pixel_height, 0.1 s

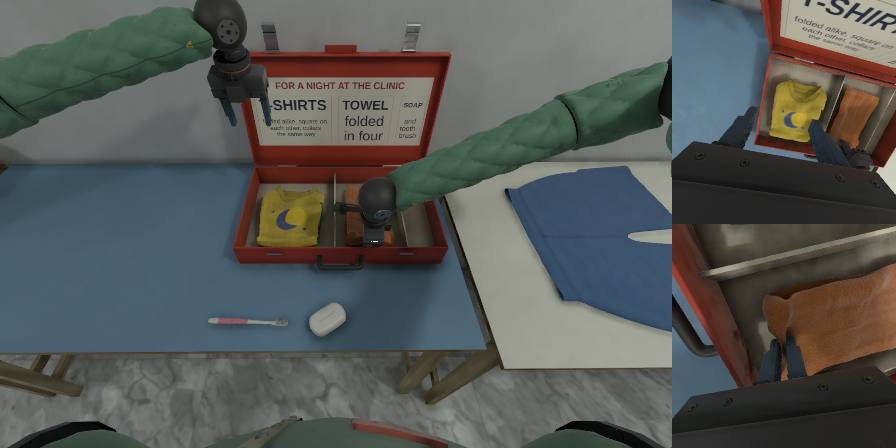R 91 645 481, 0 98 22, 0 -22 98, 9. L -202 377 631, 0 99 14, 100 0 0, 72. Base. Head 0 50. Camera 686, 0 77 64, 100 0 0

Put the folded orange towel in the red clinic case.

R368239039498500500496 L250119309 B500500500
